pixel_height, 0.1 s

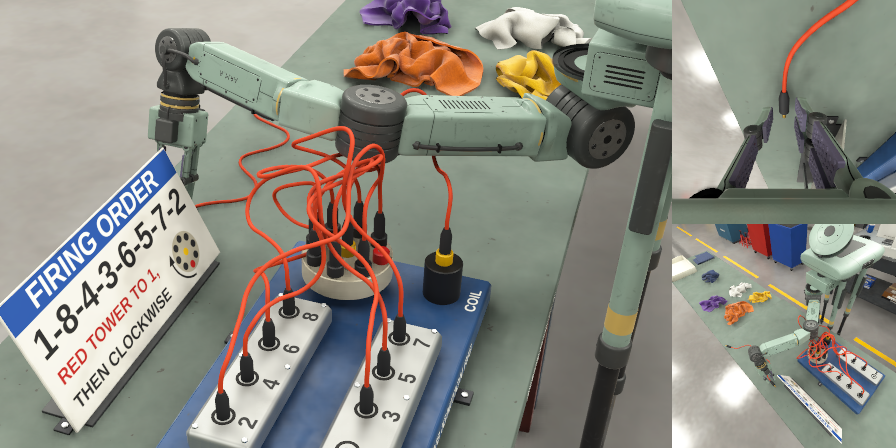R -274 851 1324, -12 95 -29, 93 0 -37, 28. Base. Camera 911, 0 57 82, 100 0 0

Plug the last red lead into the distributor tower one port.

R173202043497500501500 B500500500
